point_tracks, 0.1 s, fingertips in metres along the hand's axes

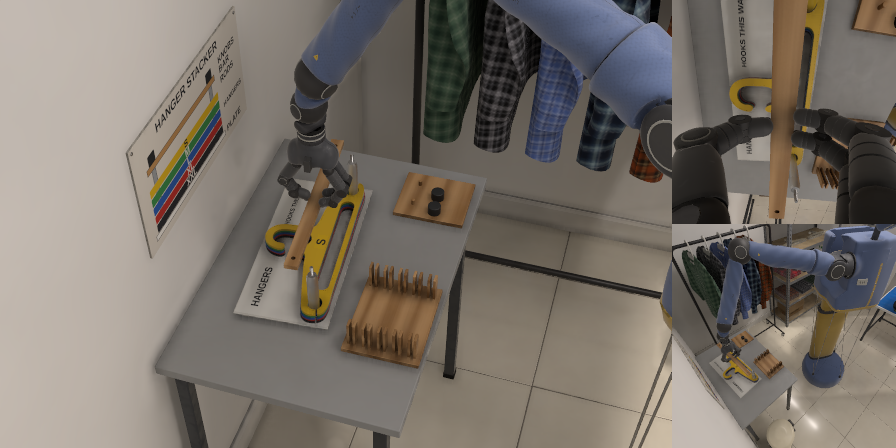R -44 -55 2257, 4 71 70, 97 14 -20, 22, tips 0 -24 159, 15 20 160, -15 20 160. Base. Camera 2504, -3 -71 -71
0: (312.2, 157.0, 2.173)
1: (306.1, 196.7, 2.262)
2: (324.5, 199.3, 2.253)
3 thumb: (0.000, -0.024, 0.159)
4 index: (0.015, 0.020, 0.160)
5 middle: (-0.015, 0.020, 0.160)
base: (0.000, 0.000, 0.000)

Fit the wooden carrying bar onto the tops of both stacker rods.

0: (318.8, 158.2, 2.169)
1: (315.7, 198.4, 2.256)
2: (327.7, 200.0, 2.251)
3 thumb: (0.000, -0.018, 0.156)
4 index: (0.015, 0.016, 0.158)
5 middle: (-0.015, 0.014, 0.158)
